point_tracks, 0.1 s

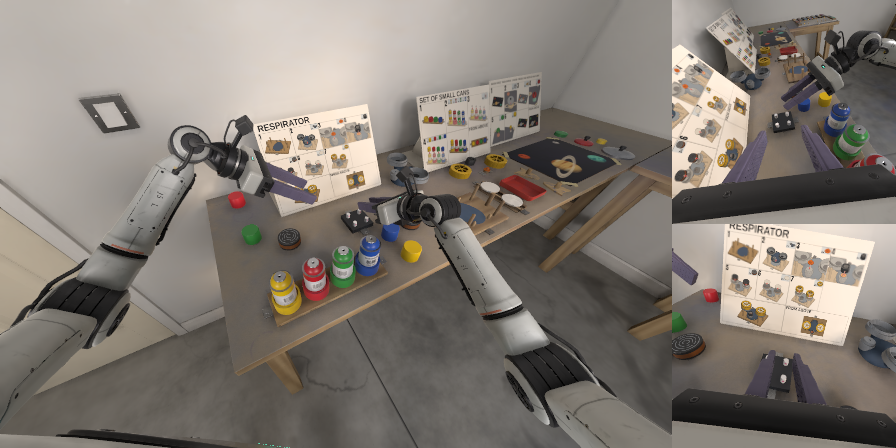R 96 -62 683, -44 -13 89, 86 -36 37, 32. L -78 -86 575, 72 21 66, 41 64 -65, 63. Base. Head 6 45. Camera 533, 0 -71 -71
0: (392.7, 205.1, 0.576)
1: (359.5, 205.5, 0.673)
2: (373.1, 199.9, 0.693)
10: (260.7, 172.8, 0.496)
11: (310.0, 198.8, 0.548)
12: (299.7, 181.3, 0.602)
base: (0.000, 0.000, 0.000)
head: (0.102, 0.782)

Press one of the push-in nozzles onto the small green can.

0: (384.8, 206.8, 0.610)
1: (355.4, 206.2, 0.709)
2: (368.9, 201.4, 0.727)
10: (260.6, 173.2, 0.496)
11: (310.0, 199.0, 0.549)
12: (299.6, 181.3, 0.602)
